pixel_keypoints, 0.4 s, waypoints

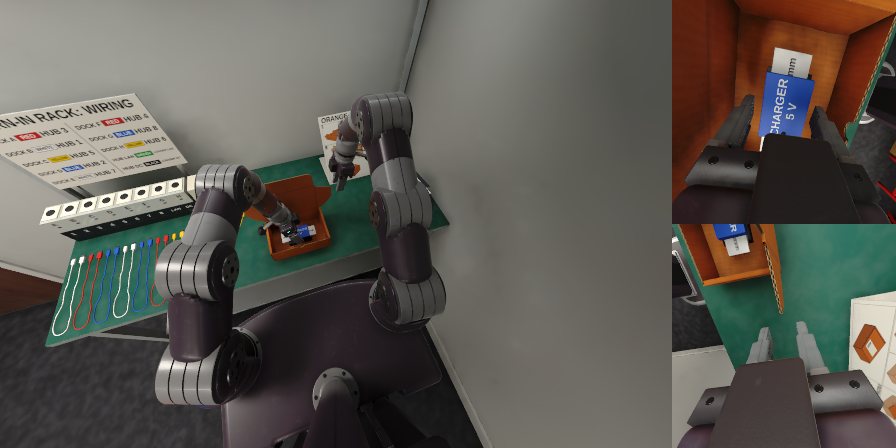R 9 -152 848, -15 55 82, -31 -82 49, 32. L -156 33 906, 25 41 88, 30 83 -47, 73. Base. Camera 1653, 0 -50 -87

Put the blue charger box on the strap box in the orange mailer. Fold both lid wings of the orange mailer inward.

R507401499503446500499431499 L446488469462522472457493473 B500500500
